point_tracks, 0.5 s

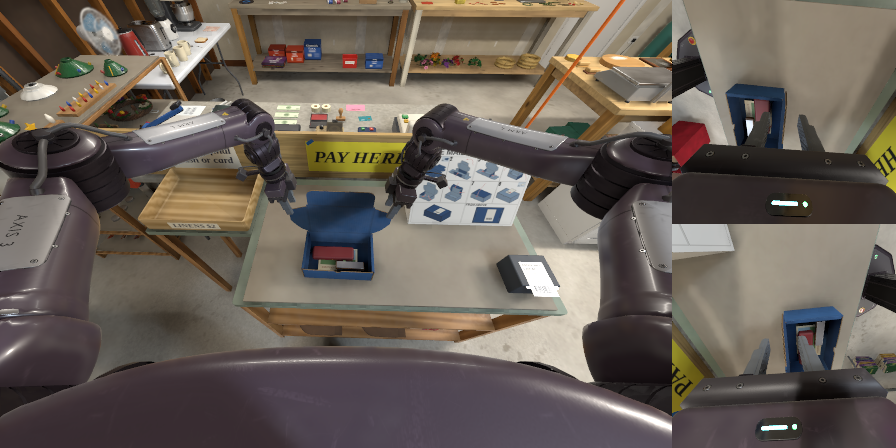R 168 -48 696, -18 56 81, -6 81 -58, 41. L -143 -60 705, 17 58 80, 4 -81 58, 40. Base. Head 0 55. Camera 774, 0 -57 -82
0: (405.6, 179.9, 0.600)
1: (388.1, 200.4, 0.714)
2: (389.7, 215.4, 0.679)
10: (275.0, 175.3, 0.610)
11: (291.1, 197.0, 0.723)
12: (288.0, 211.4, 0.688)
base: (0.000, 0.000, 0.000)
head: (0.000, 0.961)

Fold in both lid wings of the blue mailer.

0: (401.7, 186.0, 0.620)
1: (385.8, 206.3, 0.731)
2: (386.8, 218.2, 0.703)
10: (278.4, 181.4, 0.631)
11: (293.3, 203.0, 0.740)
12: (291.0, 214.3, 0.712)
